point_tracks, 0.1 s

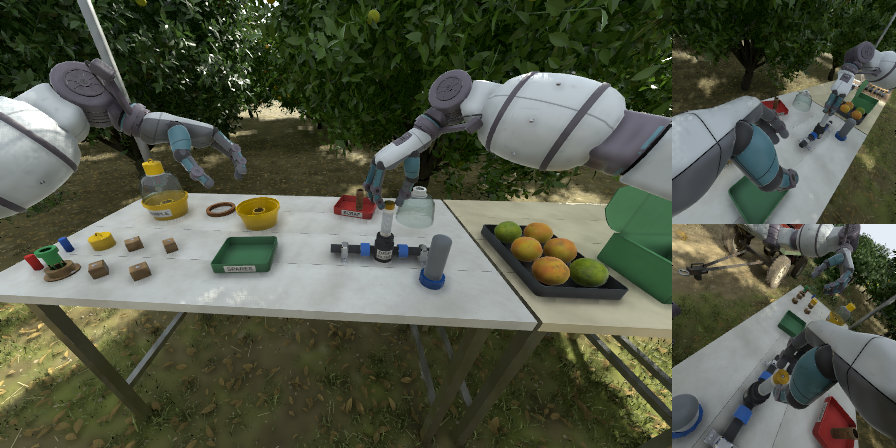R 136 -60 581, 0 86 52, -100 5 -8, 28, tips 22 34 153, 34 82 154, 9 82 154. L -249 -110 510, 58 81 7, -52 43 -74, 60, tips 21 -18 153, 34 -98 154, 9 -98 154. Base. Head -1 30. Camera 422, 0 -86 -51
0: (395.5, 150.4, 0.519)
1: (398.3, 198.6, 0.583)
2: (379.7, 199.4, 0.579)
3: (0.022, 0.034, 0.153)
4: (0.034, 0.082, 0.154)
5: (0.009, 0.082, 0.154)
10: (188.5, 127.4, 0.502)
11: (205.4, 178.3, 0.481)
12: (237.2, 168.6, 0.540)
13: (0.021, -0.018, 0.153)
14: (0.034, -0.098, 0.154)
15: (0.009, -0.098, 0.154)
base: (0.000, 0.000, 0.000)
head: (-0.025, 0.530)

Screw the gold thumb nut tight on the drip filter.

0: (395.5, 150.4, 0.519)
1: (397.2, 198.8, 0.582)
2: (381.0, 199.5, 0.579)
3: (0.022, 0.036, 0.153)
4: (0.033, 0.082, 0.154)
5: (0.009, 0.081, 0.154)
10: (188.3, 126.9, 0.500)
11: (205.2, 178.1, 0.479)
12: (237.2, 168.3, 0.538)
13: (0.022, -0.017, 0.153)
head: (-0.022, 0.529)
